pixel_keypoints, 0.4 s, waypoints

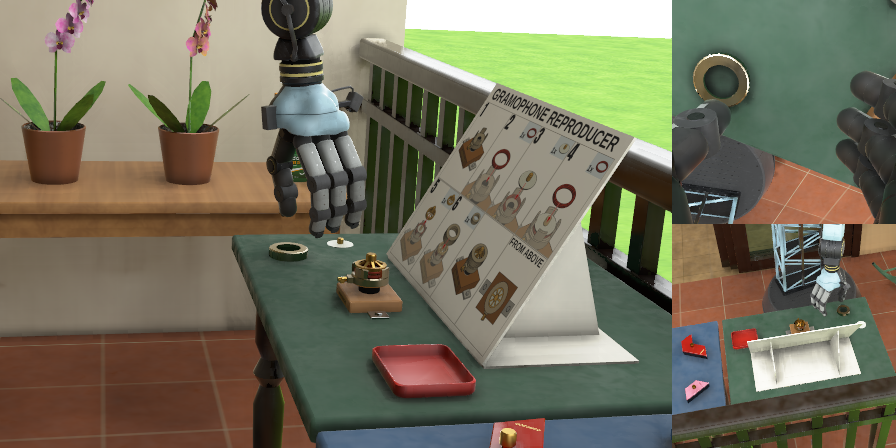R -37 -23 1462, 5 96 27, 60 19 -78, 83, tips 0 -54 178, 30 57 180, 0 53 181, -30 57 180. Camera 453, 5 -96 -26

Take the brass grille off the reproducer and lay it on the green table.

R468348500439459518510491481t500463498i500566479m500538498r500565479
